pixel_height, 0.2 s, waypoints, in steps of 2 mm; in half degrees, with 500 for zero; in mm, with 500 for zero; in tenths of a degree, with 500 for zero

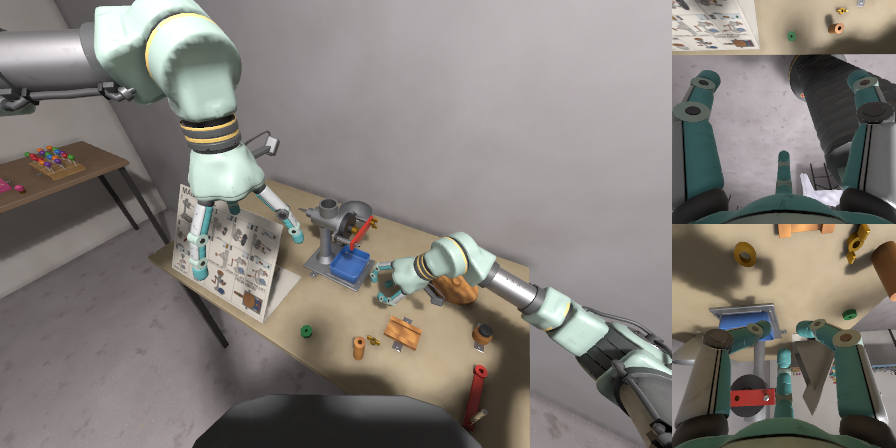R 125 568 408, -48 83 28, -82 -32 -47, 34, tips 0 -25 147, 21 12 146, -22 13 147. L -143 269 289, 0 100 0, 100 0 -1, 142, tips 0 82 147, 71 -41 147, -71 -41 147. Base. Camera 1469, 0 65 76, 100 0 0

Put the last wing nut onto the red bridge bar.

R380296444498485481499t500500501i500501501m500500500 L245235600500500500500
